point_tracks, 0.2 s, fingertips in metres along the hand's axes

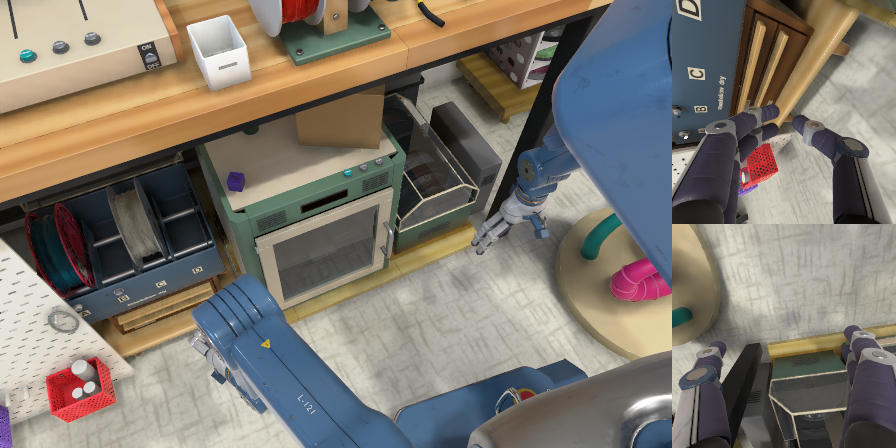R 375 26 1137, 1 55 83, -95 26 -17, 126, tips 0 -75 146, 12 74 147, -12 74 147. L -282 250 1124, -63 -19 75, 51 63 59, 14, tips 0 18 144, 12 -13 146, -12 -13 146. Camera 1248, -1 -55 -83
0: (524.8, 202.3, 1.037)
1: (538.5, 226.0, 1.149)
2: (477.9, 244.0, 1.125)
3 thumb: (0.000, -0.075, 0.146)
4 index: (0.012, 0.074, 0.147)
5 middle: (-0.012, 0.074, 0.147)
10: (230.2, 362.0, 1.034)
11: (208.1, 344.2, 1.134)
12: (197.8, 336.2, 1.114)
13 thumb: (0.000, 0.018, 0.144)
14 index: (0.012, -0.013, 0.146)
15 middle: (-0.012, -0.013, 0.146)

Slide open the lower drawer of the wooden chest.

0: (524.8, 202.4, 1.037)
1: (538.5, 226.0, 1.150)
2: (477.9, 244.0, 1.125)
10: (233.0, 361.3, 1.057)
11: (208.9, 337.1, 1.152)
12: (200.5, 329.2, 1.130)
13 thumb: (0.000, 0.015, 0.144)
